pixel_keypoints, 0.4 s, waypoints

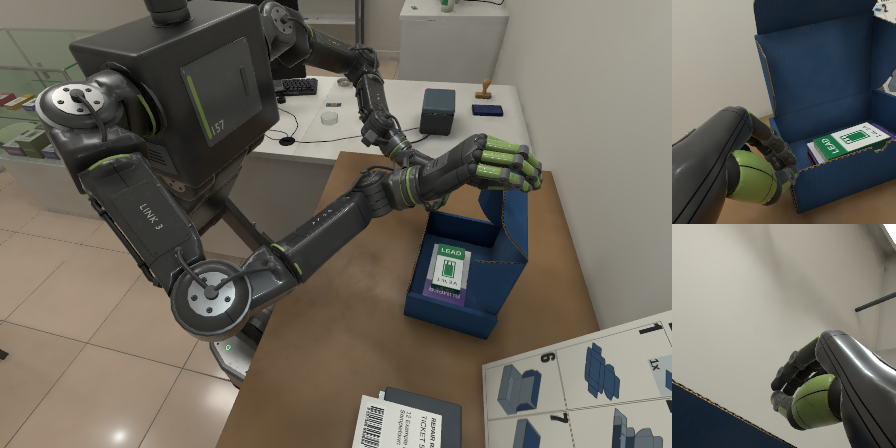R 261 -62 451, 93 33 -16, 10 -65 -75, 0, tips 15 42 123, 21 54 124, 4 56 124, -13 58 121, -27 59 109. L 214 -41 752, 17 97 15, -85 7 53, 0, tips 17 -43 122, 21 -55 125, 5 -57 124, -13 -52 121, -28 -54 109. Base. Camera 609, -6 -69 -72

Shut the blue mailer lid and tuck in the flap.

R603393501684442505694422498t499495502i500503501m500501501r500500500l500500500 L586397506587476510598475506t498502500i501500499m500500501r500501500l501500500 B500500500
